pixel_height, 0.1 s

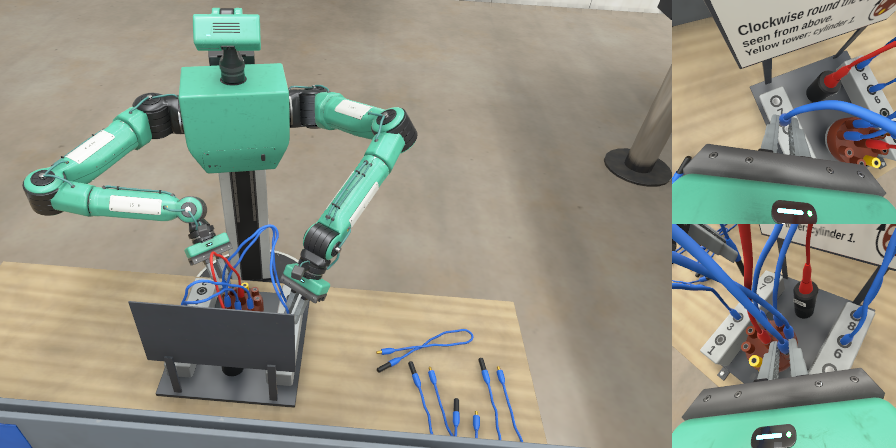R -256 1057 952, 41 71 -57, -81 0 -58, 15. L -68 1041 830, -34 84 -43, -80 -2 60, 15. Base. Camera 1219, 3 66 75, 100 -4 0

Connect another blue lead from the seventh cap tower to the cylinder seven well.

R222281162500500500485 L284332153498494500485 B500500500
